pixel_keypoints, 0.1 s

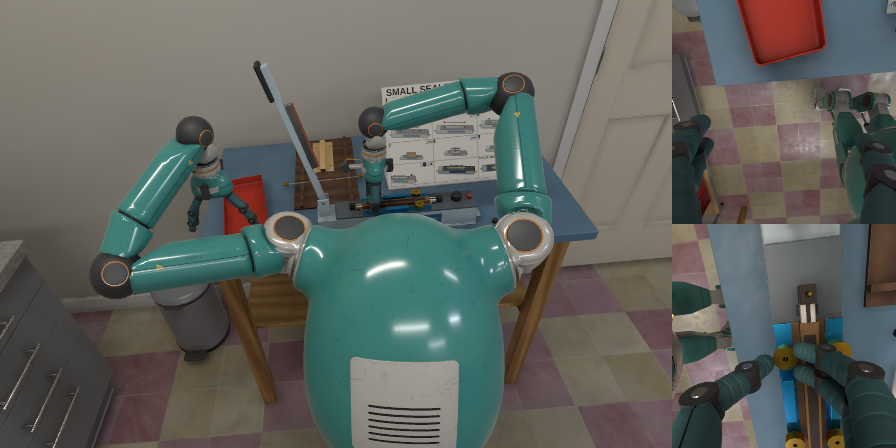R 101 -55 1157, 6 75 65, 1 -65 76, 17, tips 0 -18 145, 12 16 146, -12 16 146. L -261 -2 1021, 8 75 66, 99 0 -11, 126, tips 0 75 145, 12 -74 147, -12 -74 147. Base. Camera 826, -8 -75 -66

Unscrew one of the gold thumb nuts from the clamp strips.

R537410500535472504539463496t500500500i500499499m500500500 L374435500 B500500500
